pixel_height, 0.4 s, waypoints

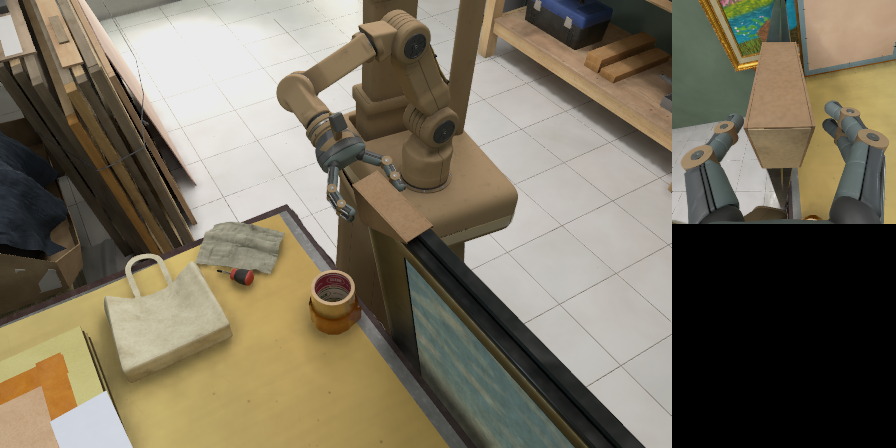R 43 619 632, 52 31 -80, -85 13 -51, 76, tips 0 -46 122, 10 44 123, -10 44 123. Camera 1066, -2 73 68, 100 2 0

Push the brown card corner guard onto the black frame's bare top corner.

R362182459500500500501t500500500i500500500m500500500
